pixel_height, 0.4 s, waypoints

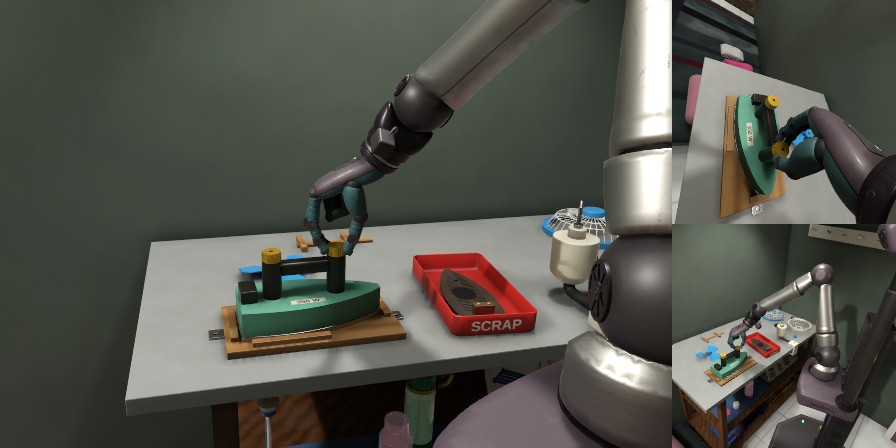R 4 298 784, 0 100 -1, -95 1 32, 17, tips 15 30 124, 24 61 125, 7 63 126, -10 42 56, -22 42 51. Base. Camera 426, 0 32 95, 100 -1 0

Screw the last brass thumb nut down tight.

R337244128501565500486t502513496i499494498m500493498r500499500l501500501 B500500500
